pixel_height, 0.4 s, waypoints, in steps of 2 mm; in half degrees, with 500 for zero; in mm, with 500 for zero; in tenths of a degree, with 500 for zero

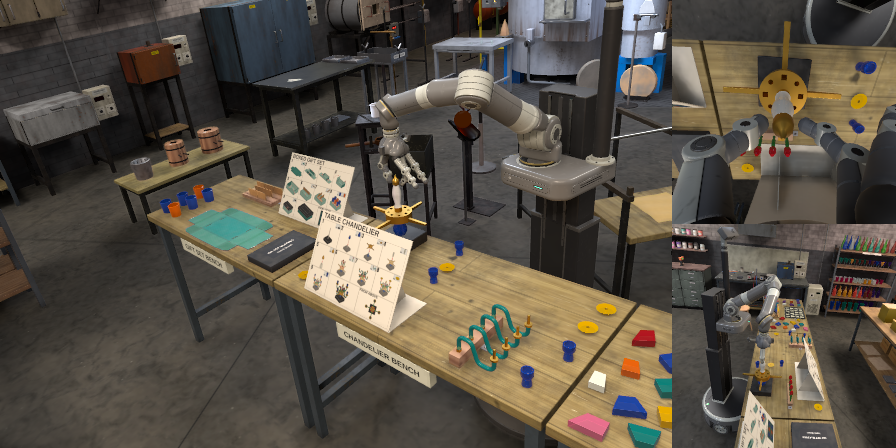R 116 813 1895, 0 100 -1, 68 -1 -73, 37, tips 0 -32 176, 30 121 161, 0 28 178, -30 124 157. Base. Camera 1958, -6 46 89, 99 14 0

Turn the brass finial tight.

R395178573500394500501t500501500i500504496m500500500r500500501 B500500500
